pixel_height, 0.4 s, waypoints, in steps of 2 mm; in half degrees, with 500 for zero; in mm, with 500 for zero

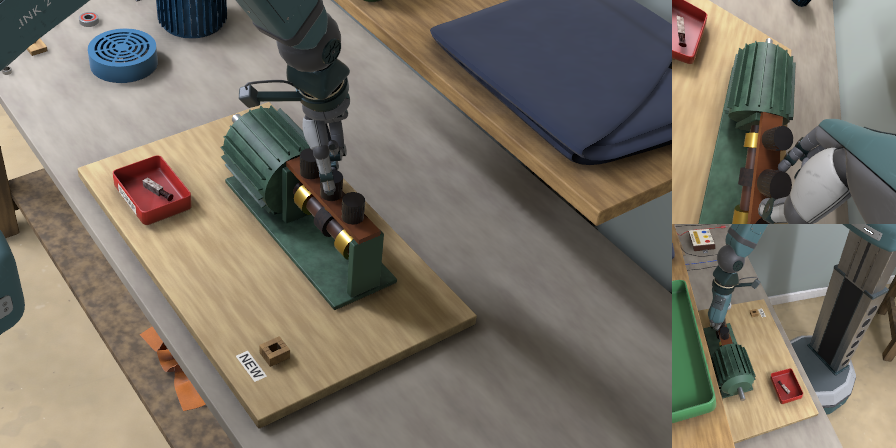R 25 961 1133, 16 91 -39, 14 37 92, 22, tips 15 21 124, 15 73 126, 6 43 73. Camera 1979, 2 68 74, 100 -3 0

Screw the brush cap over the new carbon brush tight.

R330177509500501500495t501505500i500494500m500500500
